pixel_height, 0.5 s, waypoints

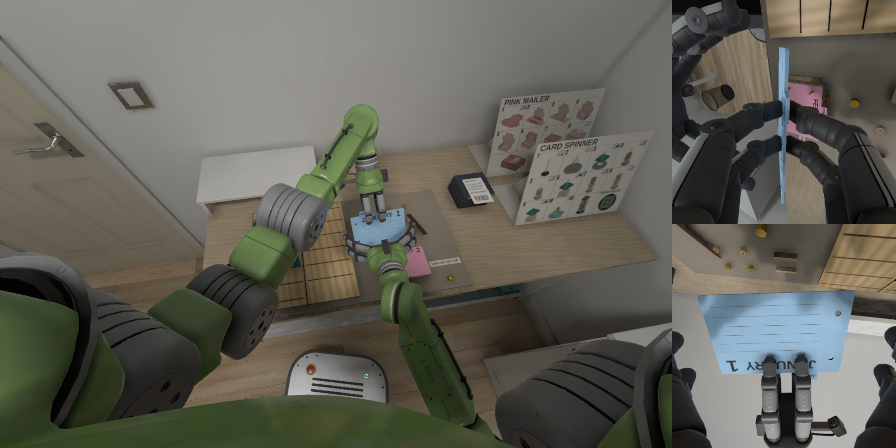R 117 641 349, -3 50 86, -98 15 -12, 126, tips 18 -91 136, 18 91 136, -18 90 136, -18 -91 136. L 108 629 398, 20 85 -49, -3 50 86, 0, tips 18 5 145, 18 -7 146, -18 -7 145, -18 5 145. Base. Camera 858, 0 86 52, 100 0 0

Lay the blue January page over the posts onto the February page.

R377226194493500498500i500500500m500500500r500501500 L374217228t500479487i500532480m500531482r500470481 B500500500
